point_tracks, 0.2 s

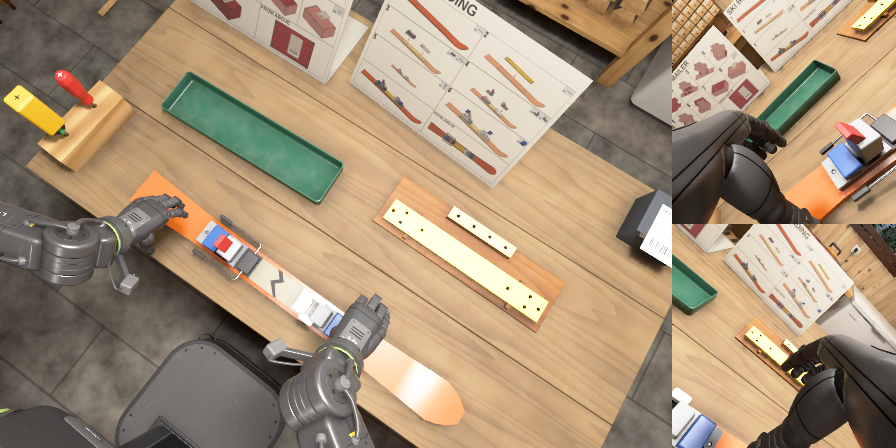R 23 159 712, -2 24 97, 59 -78 20, 73, tips 13 -4 105, 18 82 106, 3 83 105, -10 83 102, -24 85 88. L -305 13 808, -2 24 97, -58 78 -21, 74, tips 13 4 105, 18 -82 106, 3 -84 105, -10 -83 102, -24 -84 88. Base. Camera 972, 2 -23 -97
0: (354.0, 321.3, 0.595)
1: (332.3, 347.7, 0.703)
2: (366.7, 299.0, 0.721)
3: (0.013, -0.004, 0.105)
4: (0.018, 0.082, 0.106)
5: (0.003, 0.083, 0.105)
6: (-0.010, 0.083, 0.102)
7: (-0.024, 0.085, 0.088)
10: (139.0, 213.0, 0.691)
11: (148.2, 251.1, 0.798)
12: (182.7, 210.0, 0.817)
13: (0.013, 0.004, 0.105)
14: (0.018, -0.082, 0.106)
15: (0.003, -0.084, 0.105)
16: (-0.010, -0.083, 0.102)
17: (-0.024, -0.084, 0.088)
base: (0.000, 0.000, 0.000)

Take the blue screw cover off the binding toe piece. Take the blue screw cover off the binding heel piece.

0: (345.1, 324.3, 0.657)
1: (327.4, 347.0, 0.765)
2: (357.2, 304.4, 0.783)
3: (0.013, -0.003, 0.105)
4: (0.018, 0.081, 0.106)
5: (0.003, 0.081, 0.105)
6: (-0.010, 0.082, 0.102)
7: (-0.024, 0.084, 0.089)
10: (166.0, 214.9, 0.729)
11: (172.8, 249.7, 0.837)
12: (203.2, 212.7, 0.854)
13: (0.013, 0.003, 0.105)
14: (0.018, -0.081, 0.106)
15: (0.003, -0.083, 0.105)
16: (-0.010, -0.081, 0.102)
17: (-0.024, -0.083, 0.088)
base: (0.000, 0.000, -0.001)
